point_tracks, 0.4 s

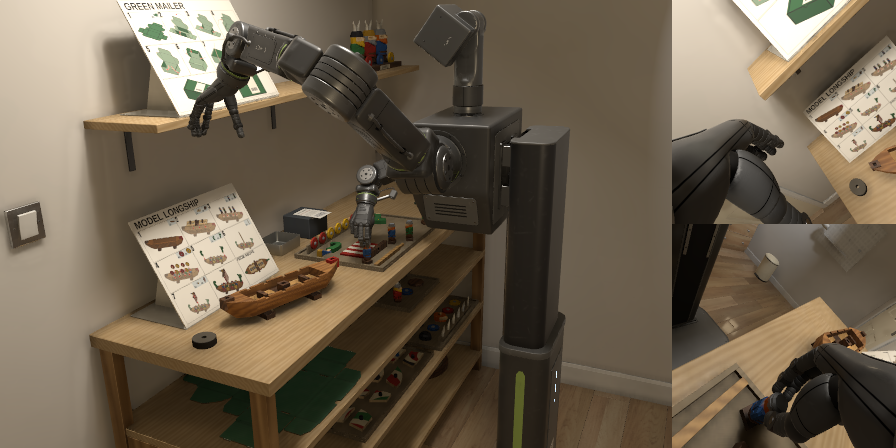R 93 57 1977, 4 95 30, -31 30 -90, 17, tips 13 24 104, 20 53 105, 5 54 105, -8 34 55, -18 32 50. L -236 -188 1344, 4 95 30, 88 11 -46, 81, tips 13 10 103, 18 -89 104, 3 -90 105, -11 -90 102, -24 -88 86. Base. Camera 1574, -4 -95 -30
0: (364.7, 203.8, 1.941)
1: (367.5, 240.0, 1.994)
2: (364.2, 244.0, 1.960)
3: (0.013, 0.024, 0.104)
4: (0.020, 0.053, 0.105)
5: (0.005, 0.054, 0.105)
6: (-0.008, 0.034, 0.055)
7: (-0.018, 0.032, 0.050)
10: (214.1, 71.5, 1.308)
11: (239.8, 132.3, 1.321)
12: (200.7, 130.2, 1.368)
13: (0.013, 0.010, 0.103)
14: (0.018, -0.089, 0.104)
15: (0.003, -0.090, 0.105)
16: (-0.011, -0.090, 0.102)
17: (-0.024, -0.088, 0.086)
base: (0.000, 0.000, 0.000)

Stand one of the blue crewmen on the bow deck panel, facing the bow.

0: (364.5, 199.9, 1.938)
1: (366.3, 237.2, 1.983)
2: (364.4, 239.4, 1.964)
3: (0.013, 0.030, 0.103)
4: (0.019, 0.051, 0.104)
5: (0.005, 0.052, 0.104)
6: (-0.008, 0.034, 0.051)
7: (-0.017, 0.032, 0.047)
10: (214.2, 71.5, 1.308)
11: (239.9, 132.3, 1.321)
12: (200.7, 130.2, 1.368)
